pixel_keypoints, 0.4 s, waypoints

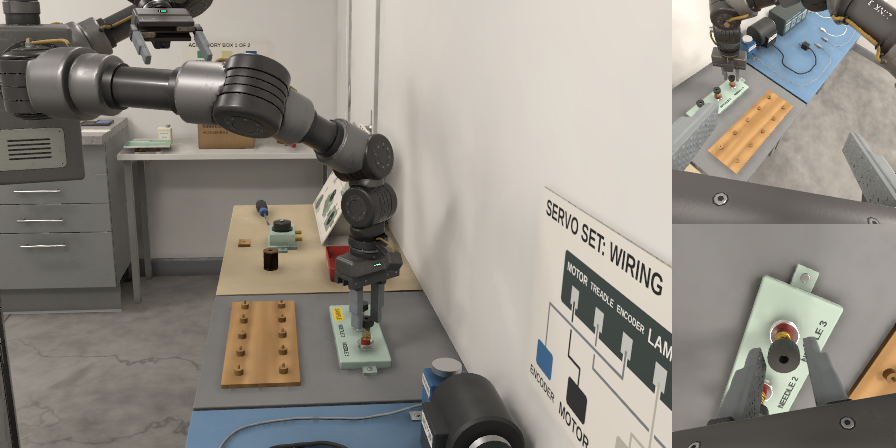R 54 166 1261, -1 96 28, -77 17 -61, 34. L -302 -321 1367, 42 75 -50, -85 14 -51, 110. Camera 1389, 1 -96 -28

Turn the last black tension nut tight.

R531542499528629507530647492 L323191500
